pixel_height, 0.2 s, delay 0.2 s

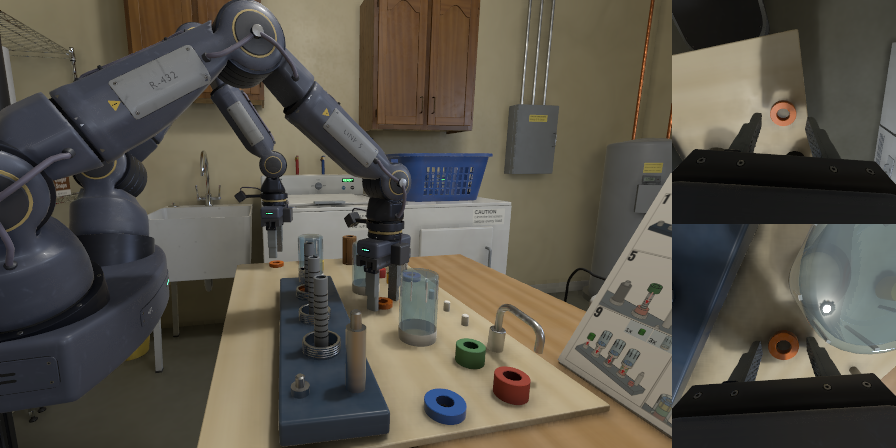R 90 257 636, 0 100 0, 68 0 73, 57. L -160 228 904, 0 100 0, 5 0 100, 57. Base. Camera 280, 0 17 99, 100 0 0

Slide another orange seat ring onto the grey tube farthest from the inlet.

R382298024500500500460 L275249052 B500500500
